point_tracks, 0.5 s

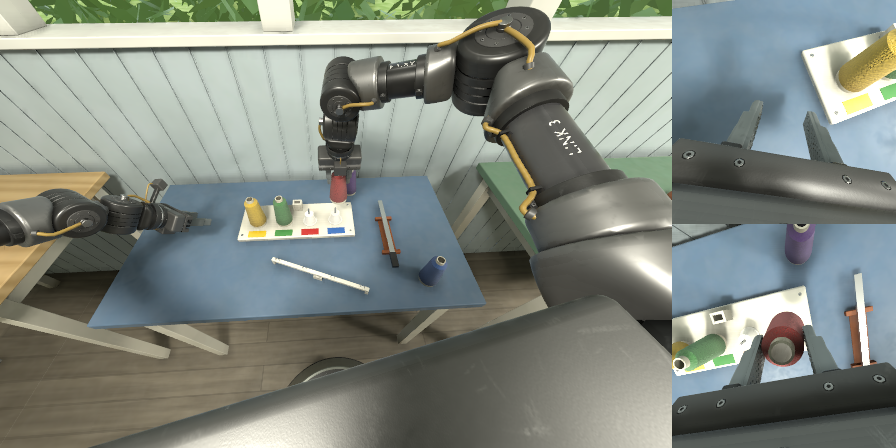R 8 -136 678, -1 40 92, 100 -4 3, 45. L -430 -17 707, 30 2 95, 89 36 -29, 50. Base. Head -14 52. Camera 639, 0 -62 -79
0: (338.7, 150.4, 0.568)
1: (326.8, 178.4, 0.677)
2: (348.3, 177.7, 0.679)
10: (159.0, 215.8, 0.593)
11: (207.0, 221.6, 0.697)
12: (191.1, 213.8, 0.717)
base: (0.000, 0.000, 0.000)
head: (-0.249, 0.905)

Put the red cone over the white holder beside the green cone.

0: (301.2, 159.1, 0.562)
1: (297.2, 185.7, 0.671)
2: (314.9, 185.2, 0.673)
10: (159.1, 215.7, 0.593)
11: (207.0, 221.6, 0.697)
12: (191.1, 213.7, 0.717)
base: (0.000, 0.000, -0.001)
